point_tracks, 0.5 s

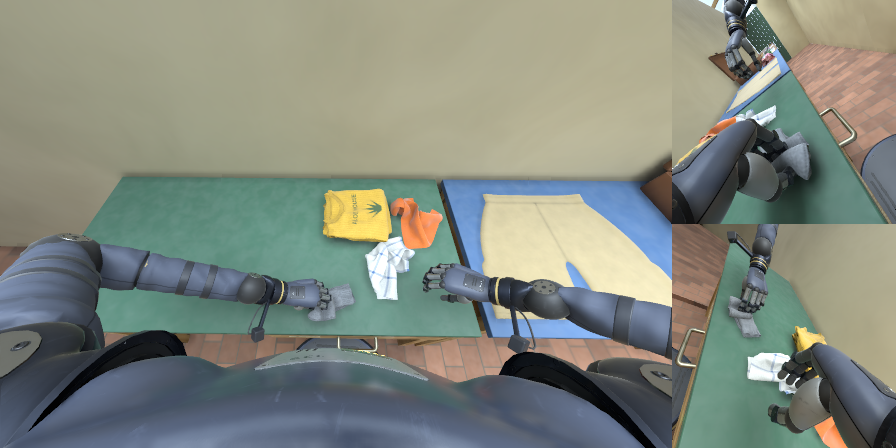R 268 184 600, -18 43 88, -85 -52 7, 35, tips 15 22 125, 21 71 125, 4 71 125, -13 73 122, -28 74 109. L -56 247 676, 26 50 83, -96 18 19, 9, tips 16 -39 121, 21 -62 124, 4 -64 124, -12 -61 122, -27 -63 109. Base. Head 3 58. Camera 1529, 0 -53 -85
0: (466.7, 282.9, 0.494)
1: (444.3, 297.1, 0.598)
2: (426.2, 286.1, 0.602)
3: (0.015, 0.022, 0.125)
4: (0.021, 0.071, 0.125)
5: (0.004, 0.071, 0.125)
6: (-0.013, 0.073, 0.122)
7: (-0.028, 0.074, 0.109)
10: (301.2, 295.7, 0.577)
11: (311.9, 305.5, 0.678)
12: (321.0, 304.5, 0.673)
13: (0.016, -0.039, 0.121)
14: (0.021, -0.062, 0.124)
15: (0.004, -0.064, 0.124)
16: (-0.012, -0.061, 0.122)
17: (-0.027, -0.063, 0.109)
base: (0.000, 0.000, 0.000)
head: (0.052, 1.014)

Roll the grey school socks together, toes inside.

3: (0.015, 0.021, 0.125)
4: (0.021, 0.072, 0.125)
10: (302.8, 295.6, 0.576)
11: (314.2, 305.3, 0.677)
12: (320.5, 304.6, 0.674)
13: (0.016, -0.047, 0.120)
14: (0.020, -0.055, 0.122)
15: (0.005, -0.059, 0.124)
16: (-0.012, -0.058, 0.122)
17: (-0.028, -0.060, 0.109)
base: (0.000, 0.000, -0.001)
head: (0.049, 1.014)
